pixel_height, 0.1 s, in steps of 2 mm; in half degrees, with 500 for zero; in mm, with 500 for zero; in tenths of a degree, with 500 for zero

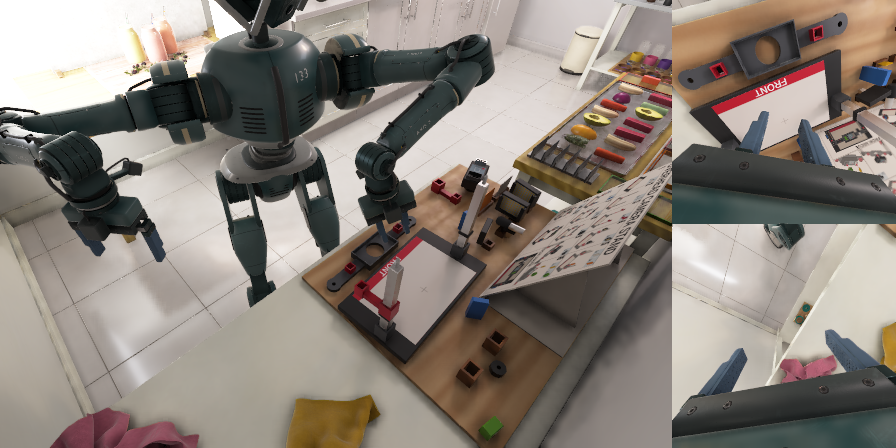R -385 526 447, 0 100 -1, 99 0 -12, 110. L 136 619 583, 29 96 1, 93 -28 24, 42. Base. Camera 1544, 0 71 70, 100 0 0

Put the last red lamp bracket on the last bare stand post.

R128250509500500500500 L408220456519524497500
